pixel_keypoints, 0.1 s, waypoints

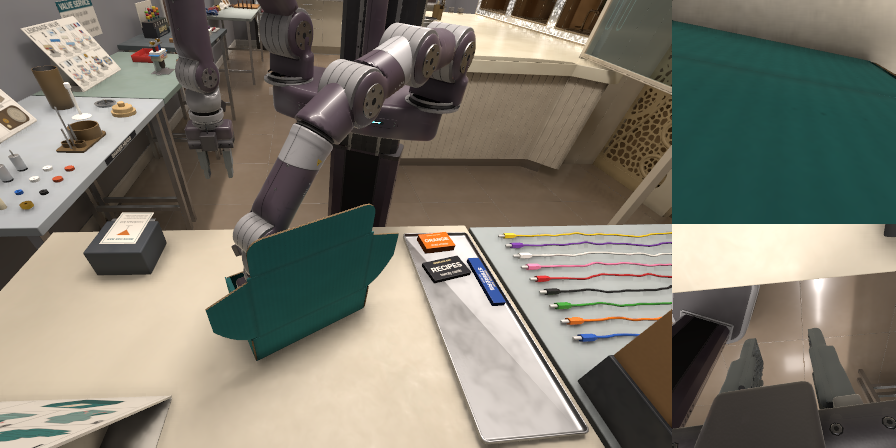R -288 -129 765, -6 76 65, -98 8 -17, 42. L -133 191 636, -5 76 64, -85 30 -43, 58. Base. Camera 581, 6 -77 -64

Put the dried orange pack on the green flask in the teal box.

R373350500396420500370421500 L428534415414613424453590428 B500500499
